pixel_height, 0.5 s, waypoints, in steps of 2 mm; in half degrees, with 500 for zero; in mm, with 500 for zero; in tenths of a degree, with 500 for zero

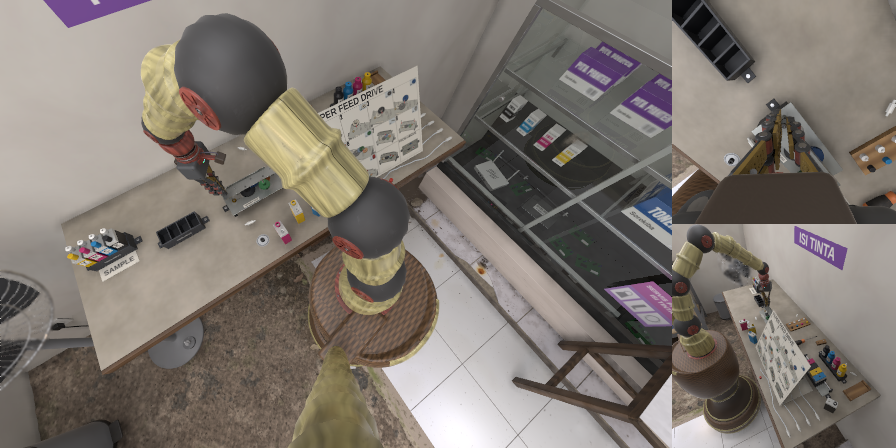R -391 704 426, 1 100 0, 1 0 100, 7. Base. Camera 1649, -1 92 39, 100 1 0

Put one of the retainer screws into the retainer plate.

R218188473500500500515 B500500500
